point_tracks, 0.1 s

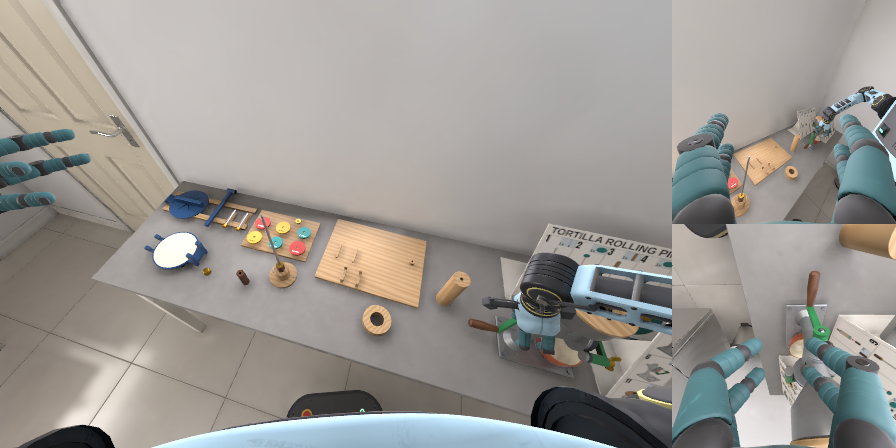R 424 233 555, 36 65 67, 27 -76 59, 44, tips 18 -30 131, 19 30 132, -19 30 131, -19 -30 131. L -369 -79 328, 91 -27 30, 40 54 -74, 112, tips 19 66 131, 19 -66 131, -19 -66 131, -19 66 131. Base. Camera 1624, 0 -61 -79
0: (537.2, 305.3, 0.474)
1: (529.8, 343.7, 0.536)
2: (524.7, 314.3, 0.574)
3: (0.018, -0.030, 0.131)
4: (0.019, 0.030, 0.132)
5: (-0.019, 0.030, 0.131)
6: (-0.019, -0.030, 0.131)
10: (-78.1, 183.6, 0.292)
11: (25.8, 184.3, 0.279)
12: (70.2, 146.6, 0.376)
13: (0.019, 0.066, 0.131)
14: (0.019, -0.066, 0.131)
15: (-0.019, -0.066, 0.131)
16: (-0.019, 0.066, 0.131)
base: (0.000, 0.000, 0.000)

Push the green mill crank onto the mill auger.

done
